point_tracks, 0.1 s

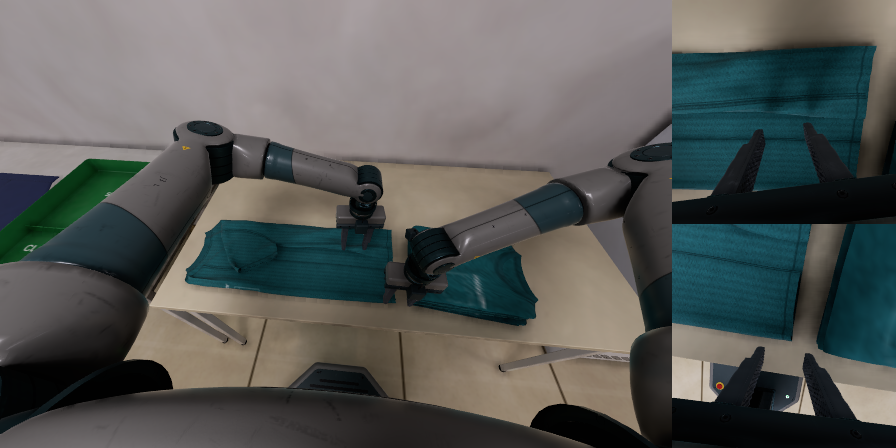R 171 208 641, -5 61 79, 99 10 -1, 55. L 58 68 746, -6 62 78, 100 0 7, 55. Base. Head 5 52. Camera 711, 0 -61 -79
0: (410.5, 280.6, 0.546)
1: (383.5, 297.1, 0.642)
2: (410.7, 300.0, 0.641)
10: (358.0, 220.8, 0.652)
11: (364.7, 244.2, 0.748)
12: (341.3, 244.3, 0.743)
base: (0.000, 0.000, 0.000)
head: (0.088, 0.908)

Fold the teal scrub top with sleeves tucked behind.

0: (407.7, 277.0, 0.556)
1: (381.0, 293.7, 0.651)
2: (407.7, 296.7, 0.651)
10: (374.2, 212.3, 0.676)
11: (378.3, 236.3, 0.773)
12: (355.7, 235.2, 0.769)
